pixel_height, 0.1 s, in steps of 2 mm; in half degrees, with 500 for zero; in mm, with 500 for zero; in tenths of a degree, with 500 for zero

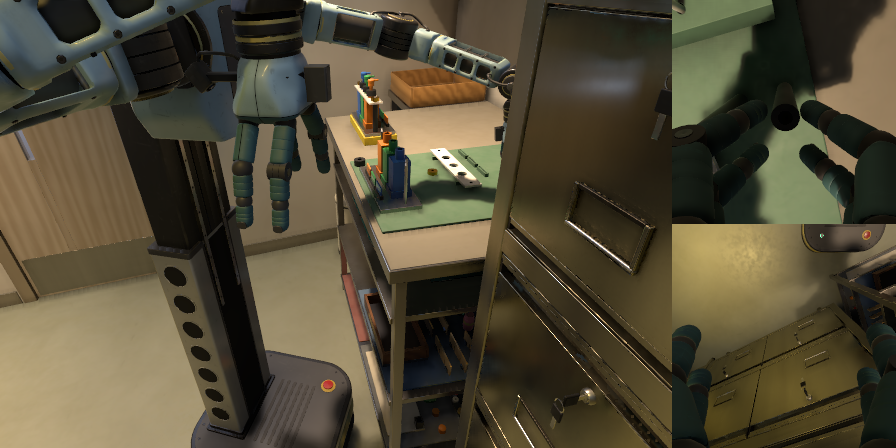R -62 193 399, 0 100 0, 29 0 96, 112, tips 19 -66 131, 19 66 131, -19 66 131, -19 -66 131. L 411 443 915, 14 99 -2, -12 0 -99, 22, tips 19 19 131, 19 -19 131, -19 -20 131, -19 20 131. Base. Camera 1402, -3 52 85, 100 6 0

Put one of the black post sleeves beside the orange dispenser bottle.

R287185605500500500500 L516173480500500500491t500494500i500505500m500505500r500496500
